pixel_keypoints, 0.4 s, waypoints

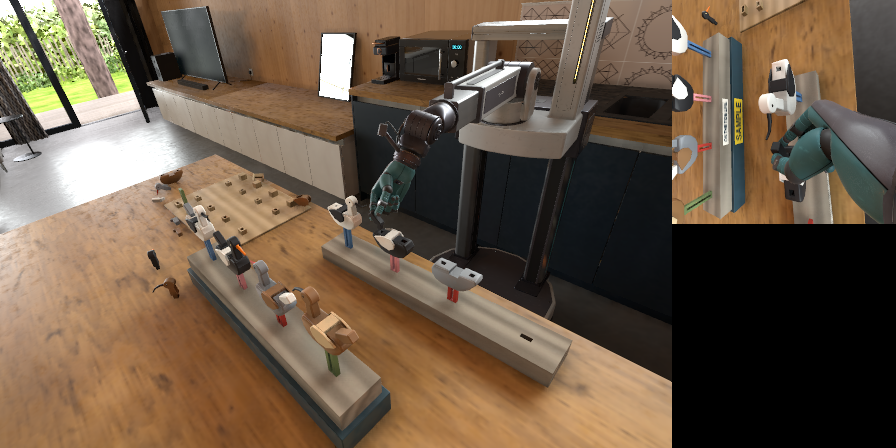R 91 -23 839, -30 80 -52, -34 42 84, 0, tips 15 34 121, 16 61 122, 7 33 75, -8 29 68, -17 30 61. Base. Camera 1541, -11 -83 -54

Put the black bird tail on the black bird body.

R550430504540485505537490505t501506498i501496499m500500500r499500499l501500501 B500500500
